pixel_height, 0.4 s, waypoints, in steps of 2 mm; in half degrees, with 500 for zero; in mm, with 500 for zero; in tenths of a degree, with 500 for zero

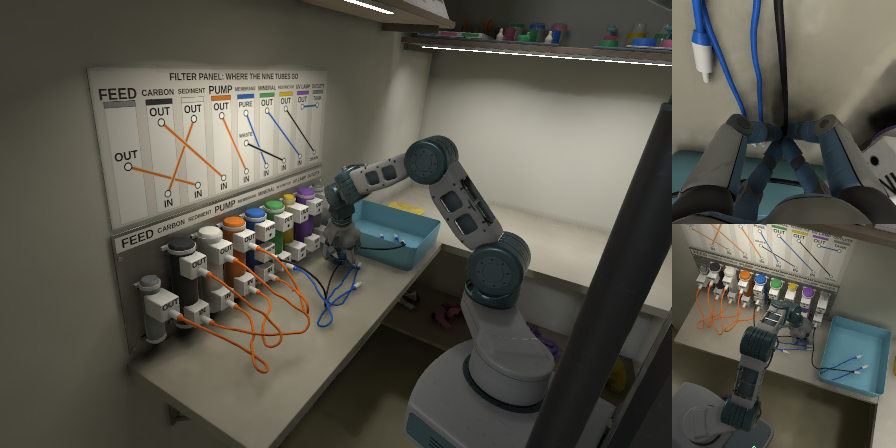R 70 588 1085, 10 94 32, -47 -24 85, 3, tips 0 -16 154, 18 0 156, 0 6 150, -10 0 152. Base. Camera 1472, 3 40 92, 100 -8 0

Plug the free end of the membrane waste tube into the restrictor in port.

R338242474499458505497t500515492i468501478m500483488r522500485 B500500501
